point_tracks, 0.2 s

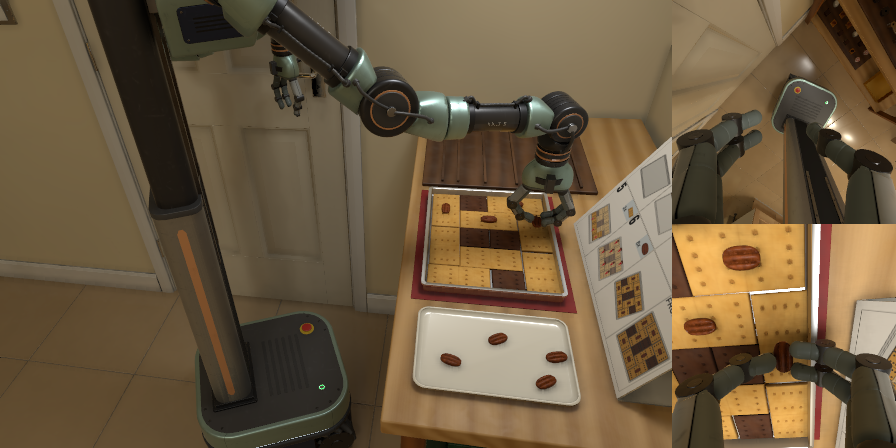R 406 -5 1072, 6 78 62, 98 8 -19, 12, tips 0 -16 130, 12 13 131, -12 13 131. L -121 -316 1421, 6 78 63, 55 49 -67, 45, tips 0 32 145, 12 -30 146, -12 -30 146. Base. Camera 728, -6 -78 -62
0: (547.3, 170.8, 0.997)
1: (527.7, 220.1, 1.075)
2: (544.5, 221.4, 1.068)
3: (0.000, -0.016, 0.130)
4: (0.012, 0.013, 0.131)
5: (-0.012, 0.013, 0.131)
10: (284.1, 62.0, 1.346)
11: (295.8, 109.6, 1.399)
12: (283.7, 101.1, 1.443)
13: (0.000, 0.032, 0.145)
14: (0.012, -0.030, 0.146)
15: (-0.012, -0.030, 0.146)
base: (0.000, 0.000, 0.000)

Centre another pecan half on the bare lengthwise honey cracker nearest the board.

0: (547.3, 170.8, 0.997)
1: (530.7, 220.4, 1.074)
2: (541.1, 221.1, 1.070)
3: (0.000, -0.013, 0.129)
4: (0.012, 0.011, 0.130)
5: (-0.012, 0.011, 0.130)
10: (284.0, 62.0, 1.346)
11: (295.9, 109.6, 1.399)
12: (283.6, 101.1, 1.443)
14: (0.012, -0.031, 0.146)
15: (-0.012, -0.031, 0.146)
